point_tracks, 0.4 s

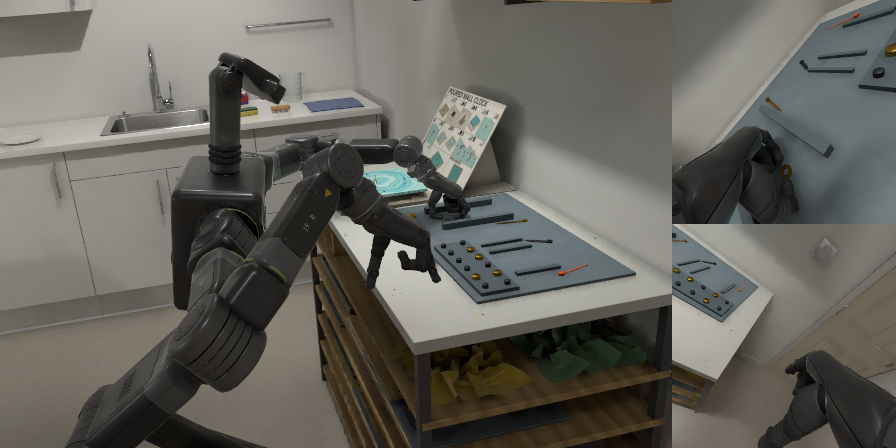R 111 88 1039, 7 93 36, 99 -10 6, 65, tips 15 -9 124, 15 99 126, 7 44 74, -10 40 66, -21 39 60. L 308 -8 1757, 8 93 35, -98 1 18, 14, tips 17 -26 107, 17 -67 108, 6 -43 74, -10 -40 66, -21 -39 60. Base. Camera 645, -7 -93 -36
0: (401.5, 207.5, 0.996)
1: (377.8, 279.8, 1.036)
2: (429.6, 274.6, 1.041)
3: (0.015, -0.009, 0.124)
4: (0.015, 0.099, 0.126)
5: (0.007, 0.044, 0.074)
6: (-0.010, 0.040, 0.066)
7: (-0.021, 0.039, 0.060)
10: (447.0, 177.9, 1.715)
11: (441.4, 220.0, 1.760)
12: (454.0, 219.9, 1.754)
13: (0.017, -0.026, 0.107)
14: (0.017, -0.067, 0.108)
15: (0.006, -0.043, 0.074)
16: (-0.010, -0.040, 0.066)
17: (-0.021, -0.039, 0.060)
base: (0.000, 0.000, 0.000)

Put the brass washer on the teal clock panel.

0: (401.4, 207.5, 0.995)
1: (377.7, 279.8, 1.036)
2: (429.4, 274.6, 1.041)
4: (0.015, 0.103, 0.125)
6: (-0.010, 0.040, 0.065)
10: (446.7, 179.2, 1.716)
11: (442.4, 221.2, 1.761)
12: (452.5, 221.1, 1.756)
13: (0.018, -0.031, 0.106)
14: (0.018, -0.063, 0.107)
15: (0.006, -0.044, 0.074)
16: (-0.010, -0.041, 0.066)
17: (-0.021, -0.039, 0.059)
